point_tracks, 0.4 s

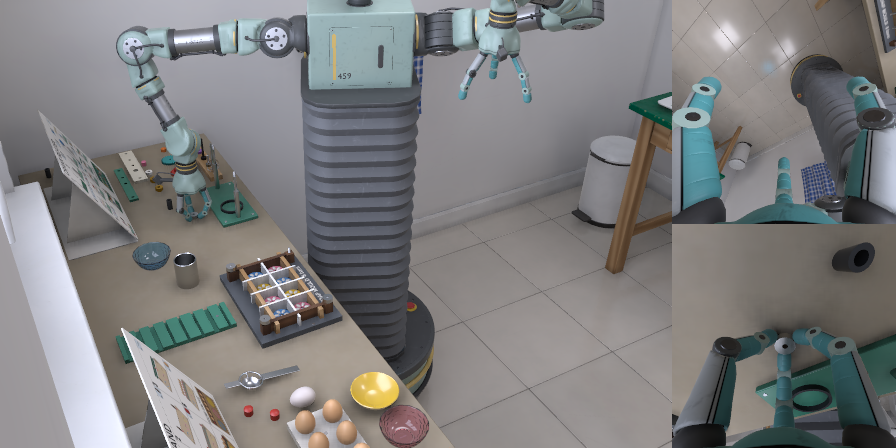R -418 -29 2149, 1 83 56, 54 -47 69, 22, tips 0 -18 147, 17 11 147, -17 10 147. L 363 -312 1681, 1 82 57, -93 22 -30, 142, tips 0 82 147, 71 -41 147, -71 -41 147. Base. Camera 1200, -1 -83 -56
0: (187.4, 177.8, 2.082)
1: (187.5, 216.5, 2.134)
2: (197.3, 209.8, 2.164)
3: (0.000, -0.018, 0.147)
4: (0.017, 0.011, 0.147)
5: (-0.017, 0.010, 0.147)
10: (499.5, 36.4, 1.613)
11: (462.4, 92.9, 1.657)
12: (523.3, 81.3, 1.706)
13: (0.000, 0.082, 0.147)
14: (0.071, -0.041, 0.147)
15: (-0.071, -0.041, 0.147)
base: (0.000, 0.000, 0.000)

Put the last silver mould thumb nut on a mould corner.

0: (187.6, 178.0, 2.083)
1: (189.7, 215.3, 2.141)
2: (195.5, 211.3, 2.158)
3: (0.000, -0.010, 0.143)
4: (0.007, 0.004, 0.141)
5: (-0.007, 0.004, 0.141)
10: (499.3, 36.3, 1.613)
11: (462.3, 92.8, 1.657)
12: (523.2, 81.3, 1.706)
